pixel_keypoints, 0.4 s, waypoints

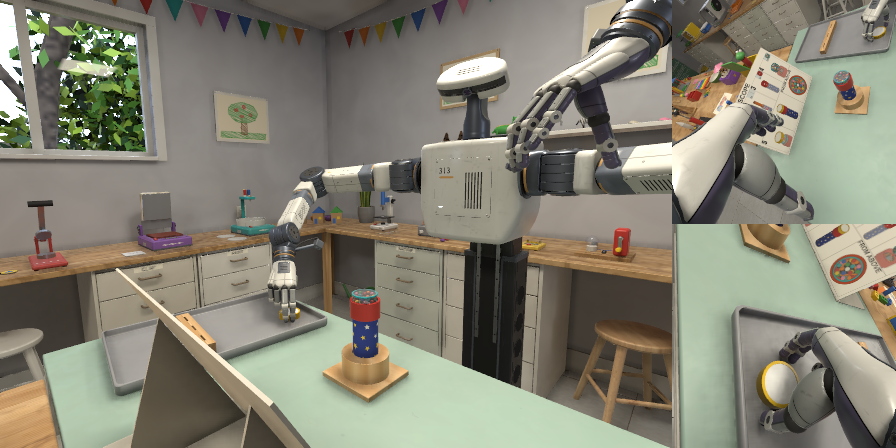R -127 241 965, 2 99 13, 8 13 -99, 71, tips 15 4 124, 24 90 126, 7 90 125, -10 40 66, -21 39 60. L 288 -81 442, 2 99 13, 100 -1 -9, 96, tips 15 12 123, 21 -106 124, 4 -106 125, -13 -107 122, -28 -104 102. Base. Camera 389, -2 -99 -14

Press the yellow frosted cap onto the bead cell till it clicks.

R452565500454620492453636508t500509500i500493500m500491500r500500500l500500500 L730256500 B500500500
